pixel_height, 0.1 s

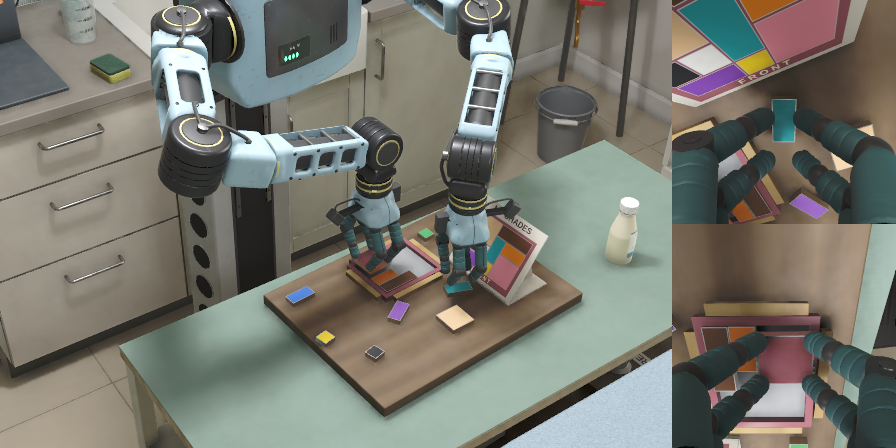R 66 1094 1355, 0 100 0, -61 1 79, 25, tips 19 -20 130, 19 22 131, -19 22 131, -19 -20 130. L 209 1088 1305, -1 100 0, 25 0 -97, 12, tips 19 14 131, 19 -14 131, -19 -14 131, -19 15 131. Base. Camera 1154, 0 61 80, 100 0 0

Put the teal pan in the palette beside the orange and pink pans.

R372253060500500500485t500508497i500488497m500488496r500512496 L459271064500500500501t500500500i500500500m500500500r500500500 B500500500
